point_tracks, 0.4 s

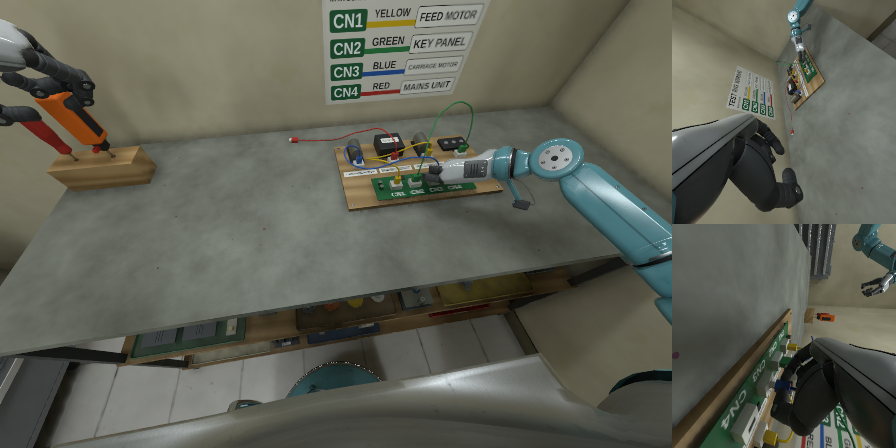R 249 -128 573, -16 -23 96, -98 11 -14, 3, tips 15 34 106, 20 58 108, 7 45 63. L -344 -137 284, -21 27 94, -83 46 -32, 14, tips 17 -26 106, 18 -67 108, 6 -44 74. Base. Camera 1250, 0 -56 -83
0: (468.0, 173.1, 0.458)
1: (437.9, 171.8, 0.575)
2: (429.6, 172.5, 0.572)
3: (0.015, 0.034, 0.106)
4: (0.020, 0.058, 0.108)
5: (0.007, 0.045, 0.063)
10: (-89.9, -1.4, 0.171)
11: (42.0, 117.8, 0.278)
12: (75.1, 109.3, 0.289)
13: (0.017, -0.026, 0.106)
14: (0.018, -0.067, 0.108)
15: (0.006, -0.044, 0.074)
base: (0.000, 0.000, 0.000)

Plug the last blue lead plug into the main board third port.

0: (465.7, 173.5, 0.461)
1: (436.1, 172.0, 0.577)
2: (428.8, 172.5, 0.575)
3: (0.016, 0.041, 0.103)
4: (0.021, 0.049, 0.103)
10: (-89.9, -1.3, 0.171)
11: (41.7, 117.9, 0.278)
12: (75.3, 109.3, 0.289)
13: (0.016, -0.026, 0.107)
14: (0.018, -0.068, 0.108)
